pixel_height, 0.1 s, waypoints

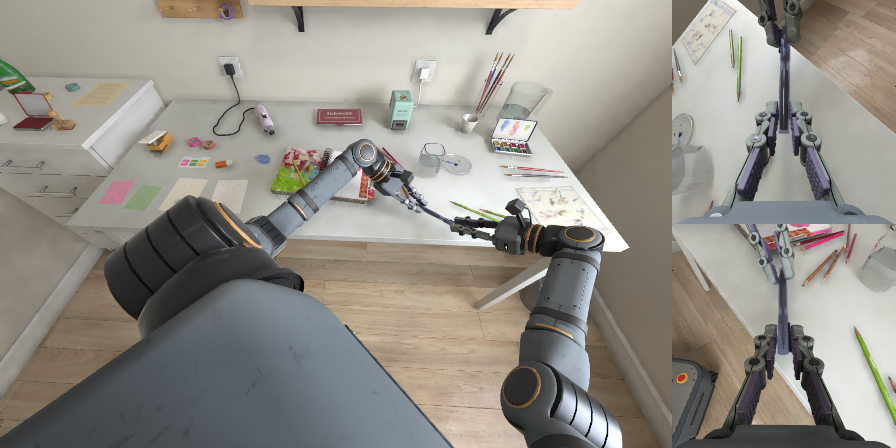R 333 526 371, -63 51 59, 66 -5 75, 15. L 237 528 443, 77 60 -23, -55 43 -72, 12. Camera 592, 0 81 58, 100 0 0

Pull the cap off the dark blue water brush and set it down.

R463225066498492498485 L415202064501498502488
